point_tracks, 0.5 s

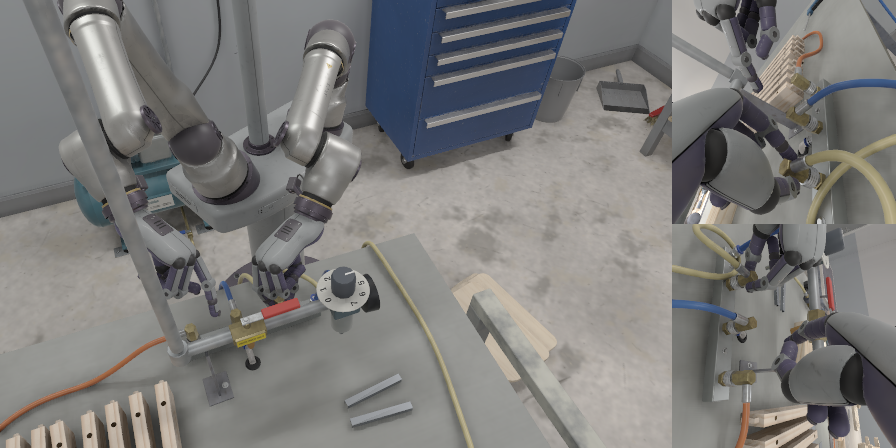R -258 123 836, -14 95 29, 97 19 -18, 0, tips 36 86 104, 29 124 133, 5 28 83, -11 24 77. L -92 127 913, 3 90 43, 72 -31 62, 0, tips 14 -38 137, 24 -67 138, 5 -33 79, -11 -27 70. Camera 1754, 2 -67 -74
0: (170.9, 229.4, 0.802)
1: (161.1, 301.8, 0.838)
2: (173.0, 304.6, 0.834)
3: (0.036, 0.086, 0.104)
4: (0.029, 0.124, 0.133)
5: (0.005, 0.028, 0.083)
6: (-0.011, 0.024, 0.077)
10: (274.8, 234.9, 0.862)
11: (284.7, 296.5, 0.920)
12: (275.5, 301.2, 0.907)
13: (0.014, -0.038, 0.137)
14: (0.024, -0.067, 0.138)
15: (0.005, -0.033, 0.079)
16: (-0.011, -0.027, 0.070)

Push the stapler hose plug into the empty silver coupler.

0: (156.7, 204.7, 0.807)
1: (147.5, 277.7, 0.843)
2: (159.2, 280.4, 0.840)
3: (0.036, 0.086, 0.105)
4: (0.030, 0.125, 0.132)
10: (271.2, 211.8, 0.843)
11: (285.9, 274.0, 0.906)
12: (267.4, 283.0, 0.882)
13: (0.016, -0.022, 0.137)
14: (0.025, -0.081, 0.139)
15: (0.005, -0.034, 0.090)
16: (-0.011, -0.029, 0.082)
